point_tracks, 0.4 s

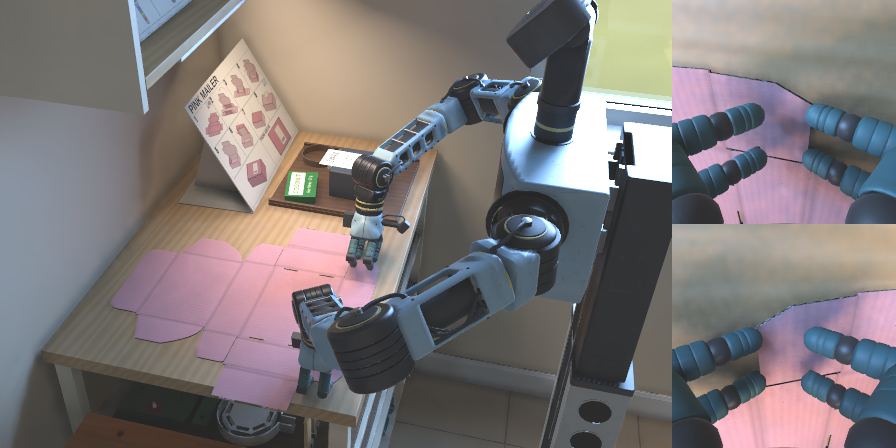R 60 97 1715, -8 93 37, -24 34 -91, 25, tips 19 -21 109, 19 20 109, -19 20 109, -19 -21 109. L -24 282 1449, 4 66 75, -25 73 -63, 25, tips 19 21 109, 19 -20 109, -19 -20 109, -19 21 109. Base. Camera 1062, 1 -82 -58
0: (367.1, 216.4, 1.670)
1: (364.3, 263.2, 1.735)
2: (360.0, 271.2, 1.694)
3: (0.019, -0.021, 0.109)
4: (0.019, 0.020, 0.109)
5: (-0.019, 0.020, 0.109)
6: (-0.019, -0.021, 0.109)
10: (318.0, 339.7, 1.359)
11: (318.6, 385.6, 1.435)
12: (325.0, 364.9, 1.463)
13: (0.019, 0.021, 0.109)
14: (0.019, -0.020, 0.109)
15: (-0.019, -0.020, 0.109)
16: (-0.019, 0.021, 0.109)
base: (0.000, 0.000, 0.000)

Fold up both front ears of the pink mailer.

0: (366.3, 215.3, 1.659)
1: (363.3, 262.9, 1.722)
2: (359.3, 270.2, 1.684)
3: (0.019, -0.019, 0.107)
4: (0.019, 0.016, 0.107)
5: (-0.019, 0.016, 0.107)
6: (-0.019, -0.018, 0.107)
10: (318.9, 332.9, 1.360)
11: (319.8, 378.1, 1.437)
12: (325.6, 359.2, 1.463)
13: (0.019, 0.019, 0.107)
14: (0.019, -0.016, 0.107)
15: (-0.019, -0.016, 0.107)
16: (-0.019, 0.018, 0.107)
